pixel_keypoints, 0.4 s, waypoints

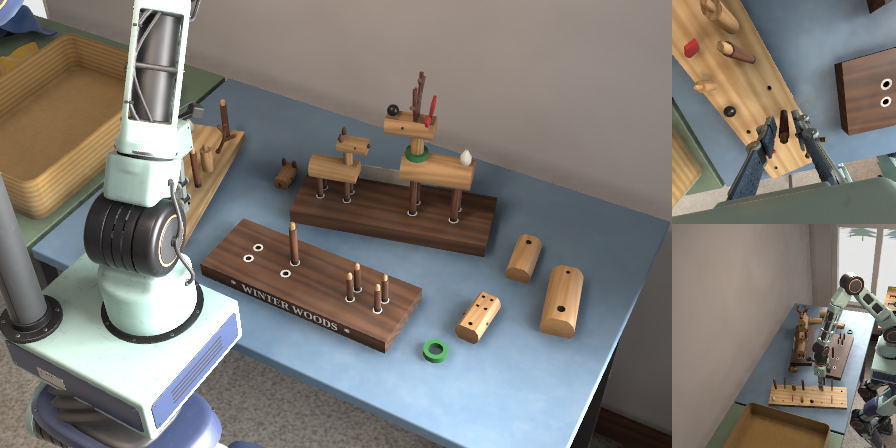R -308 -44 1725, 2 74 68, 87 33 -38, 30. Base. Camera 1208, -2 -73 -68

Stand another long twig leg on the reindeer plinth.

R328394502334466499341470506 B500499500
